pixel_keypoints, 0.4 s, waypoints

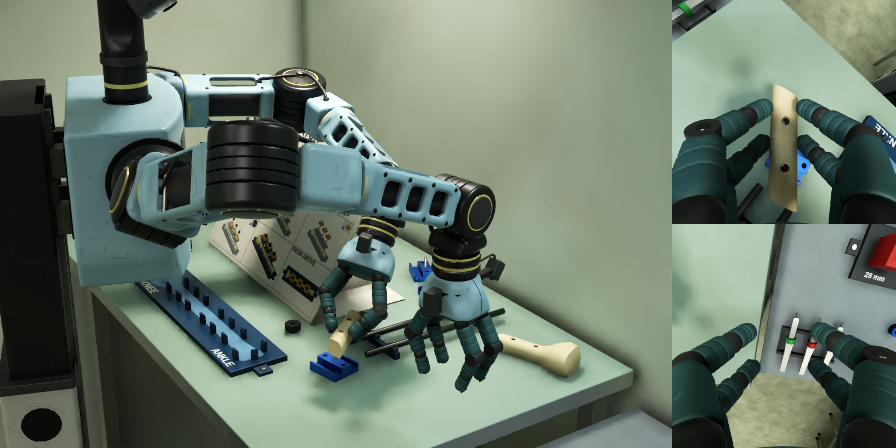R 148 182 1297, 1 93 37, 70 26 -66, 44, tips 19 -30 131, 19 30 131, -19 30 131, -19 -30 131. L 13 150 1497, -33 92 -20, -93 -29 21, 18, tips 19 17 131, 19 -17 131, -19 -20 132, -19 19 132. Base. Camera 795, 0 -93 -37

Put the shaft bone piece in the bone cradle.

R617584500596699499632724501t500500499i500500500m500500500r500500500 L480495540456602530480608538t500500499i500499500m500507498r500495498 B500500500
